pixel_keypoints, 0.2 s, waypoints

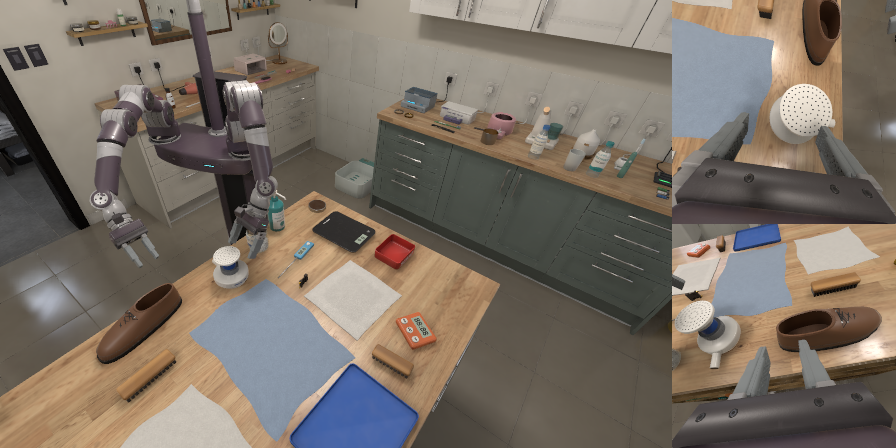R -594 111 1093, 57 82 5, -63 48 -61, 42. L -312 78 1158, -41 89 20, -75 -45 48, 94. Base. Camera 960, 3 -76 -65

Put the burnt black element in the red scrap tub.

R289505500321544500302560500 L435489499411526496435550499 B500500500
